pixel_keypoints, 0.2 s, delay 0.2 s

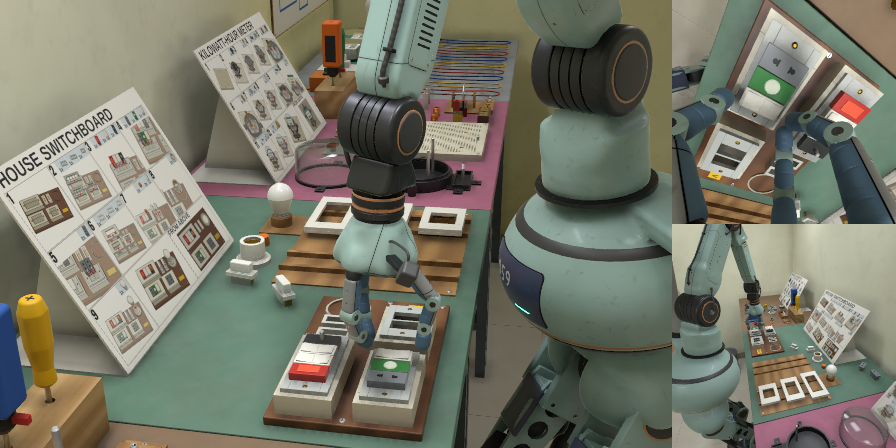R 42 129 1057, -3 93 35, -98 -9 16, 37, tips 0 -60 146, 8 5 146, -8 5 147. Base. Camera 611, -3 -92 -39

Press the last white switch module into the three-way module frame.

R555528494580671496529664500t500500500i500500500m500500500 B500500500
